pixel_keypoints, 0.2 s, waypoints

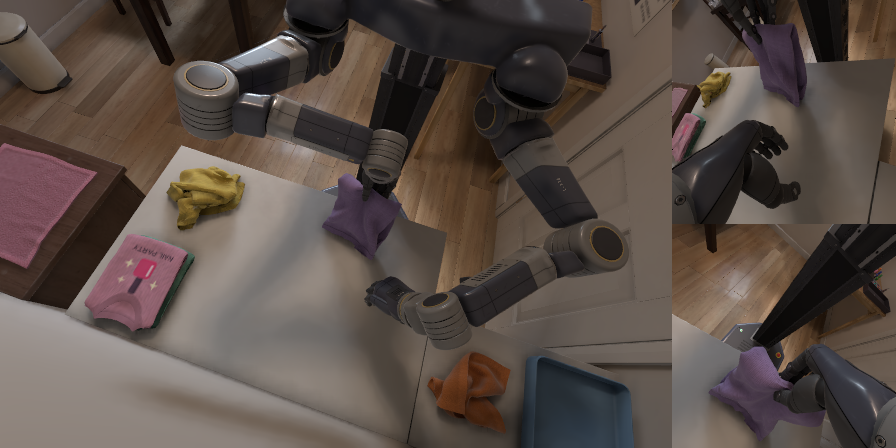R 77 -75 770, -18 62 76, 37 -68 64, 0, tips 15 38 125, 23 51 126, 4 52 126, -13 47 121, -27 49 109. L 131 191 707, 7 60 80, 54 65 -53, 49, tips 15 -15 124, 21 -79 125, 4 -79 125, -13 -80 122, -28 -82 109. Base. Camera 1615, 7 -41 -91

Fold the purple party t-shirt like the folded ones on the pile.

R541396395524459416528450415t502517494i498491496m500495498r500500500l500501500 L561587501566641501547605501t500500500i500500500m500500500r500500500l500500500 B500500500
